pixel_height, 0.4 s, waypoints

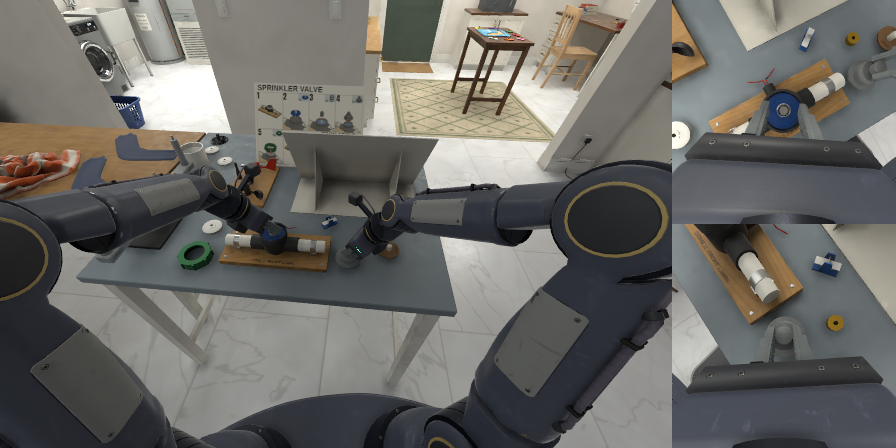R 35 541 437, -44 84 31, 57 0 82, 24. L -171 492 473, 34 85 41, 77 -1 -63, 41. Base. Head -6 46. Camera 605, 0 72 70, 100 0 0

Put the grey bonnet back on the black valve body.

R349241088500500500487 L267216141 B500500500
